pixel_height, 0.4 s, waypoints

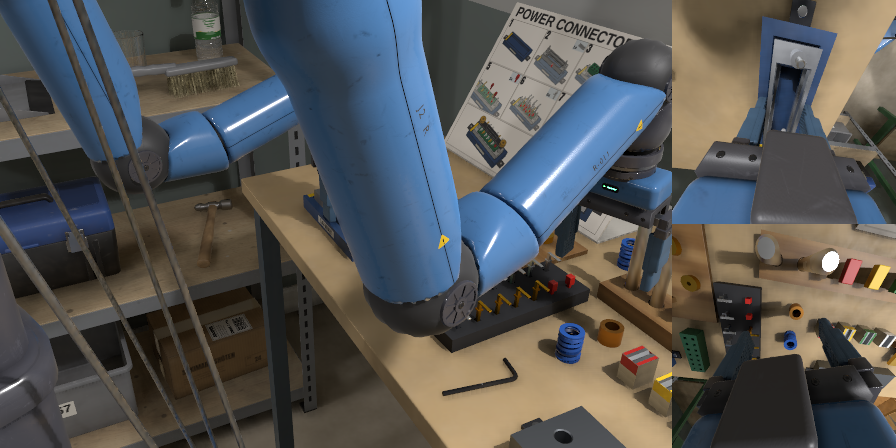R 309 439 664, 4 100 3, 70 -1 -71, 94. L 7 509 933, 1 100 -1, -91 1 -41, 49. Base. Camera 545, -1 50 87, 100 2 0

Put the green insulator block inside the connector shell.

R563248105500500500454 L344188069501499501512 B500500500
